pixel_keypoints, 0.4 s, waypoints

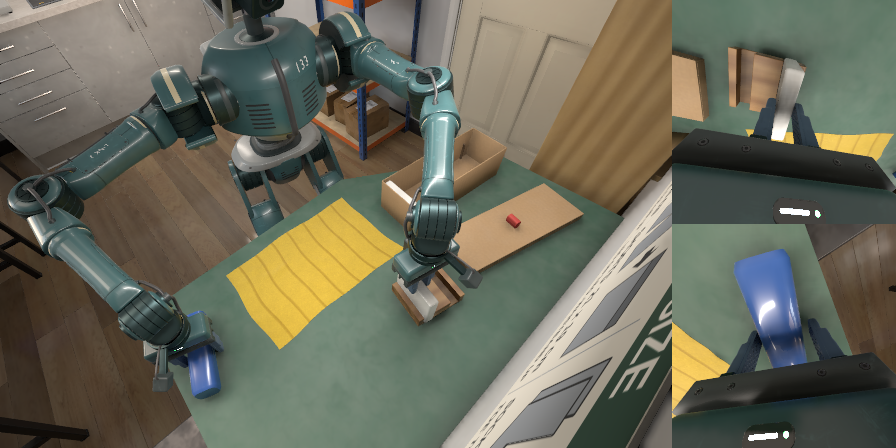R -283 272 681, 9 61 79, -92 36 -17, 65. L 167 119 654, 8 61 79, -88 42 -23, 24. Base. Camera 700, -9 -61 -79

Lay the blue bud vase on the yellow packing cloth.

R338663499383679499347703500 L589539500573593501589580499 B500500500
